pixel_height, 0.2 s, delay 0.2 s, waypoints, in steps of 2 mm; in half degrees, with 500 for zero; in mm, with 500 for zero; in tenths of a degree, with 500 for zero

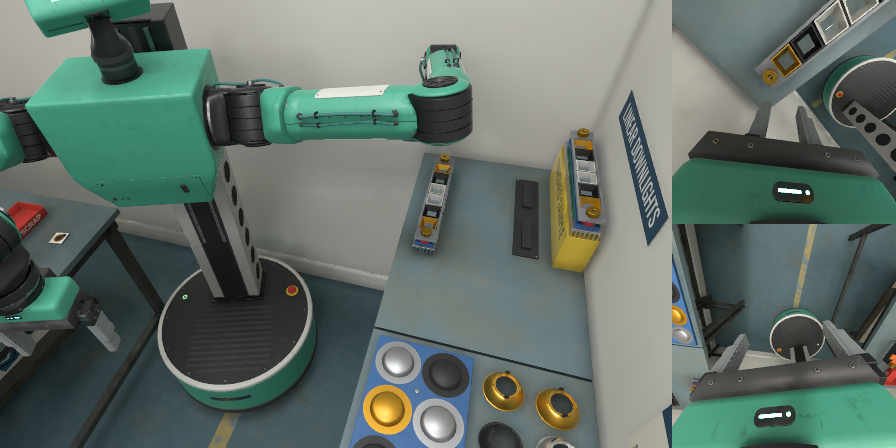R -401 519 290, 0 100 0, -100 0 -3, 110. L 227 695 997, 0 100 0, -92 0 -40, 37. Base. Camera 1633, -4 72 69, 100 6 0

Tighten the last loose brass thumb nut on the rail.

R068342557500500500500 L416119487500500500500 B500500500
